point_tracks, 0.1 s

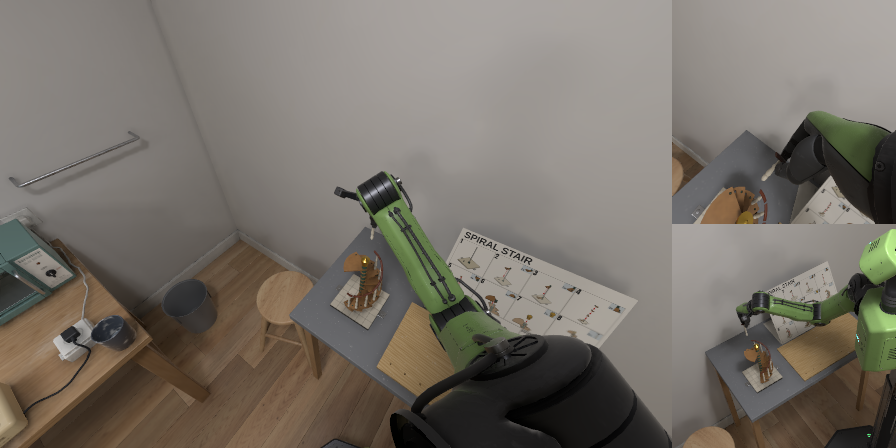R 109 -5 733, -4 65 76, 47 -65 59, 0, tips 15 40 124, 16 55 125, 7 44 68, -10 41 60. Base. Head -29 46. Camera 862, 0 -70 -72
0: (383.0, 187.8, 0.642)
1: (373.7, 223.6, 0.727)
2: (376.5, 218.8, 0.739)
3: (0.015, 0.040, 0.124)
4: (0.016, 0.055, 0.125)
5: (0.007, 0.044, 0.068)
6: (-0.010, 0.041, 0.060)
base: (0.000, 0.000, 0.000)
head: (-0.499, 0.800)

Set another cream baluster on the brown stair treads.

0: (381.4, 195.0, 0.658)
1: (372.6, 229.2, 0.743)
2: (375.4, 224.4, 0.755)
3: (0.015, 0.043, 0.123)
4: (0.016, 0.052, 0.124)
5: (0.007, 0.044, 0.067)
